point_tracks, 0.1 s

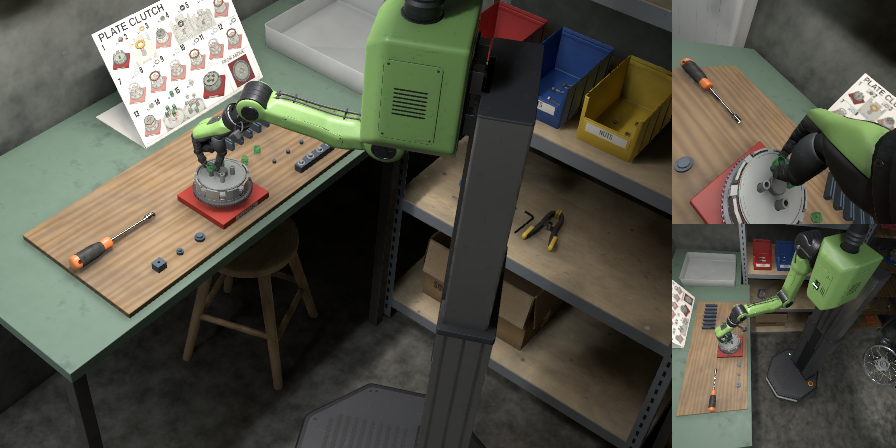R -282 -135 2082, -6 73 68, -92 -31 25, 4, tips 15 32 125, 16 59 126, 6 44 64, -10 42 58. Base. Camera 2317, 4 -73 -69
0: (207.3, 119.4, 2.000)
1: (213.9, 164.3, 2.079)
2: (204.3, 161.2, 2.085)
3: (0.015, 0.032, 0.125)
4: (0.016, 0.059, 0.126)
5: (0.006, 0.044, 0.064)
6: (-0.010, 0.042, 0.058)
base: (0.000, 0.000, 0.000)

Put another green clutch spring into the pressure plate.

0: (207.2, 121.3, 2.004)
1: (213.2, 165.8, 2.083)
2: (205.3, 163.2, 2.088)
3: (0.016, 0.042, 0.122)
4: (0.017, 0.050, 0.124)
